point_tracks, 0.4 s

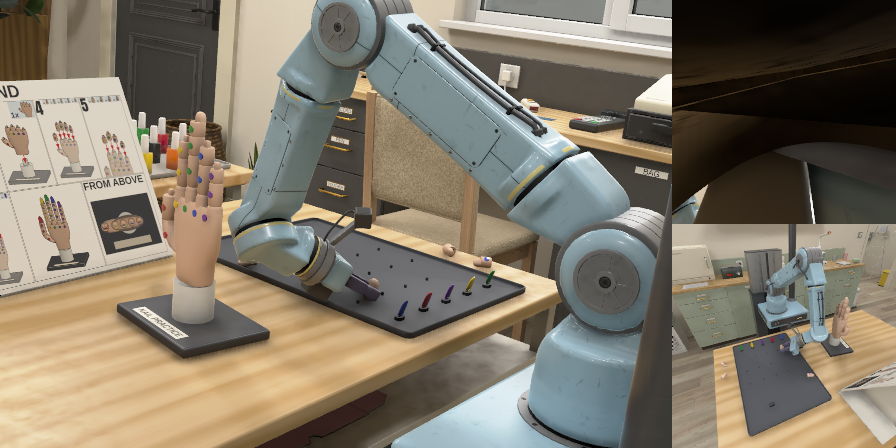R 49 99 1327, 77 46 44, -34 -29 90, 28. Base. Camera 466, 10 -96 -27
0: (303.7, 254.0, 1.274)
1: (374.7, 296.4, 1.305)
2: (362.6, 284.9, 1.348)
base: (0.000, 0.000, 0.000)

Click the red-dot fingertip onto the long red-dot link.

0: (303.7, 256.3, 1.271)
1: (375.4, 297.8, 1.302)
2: (363.1, 286.4, 1.345)
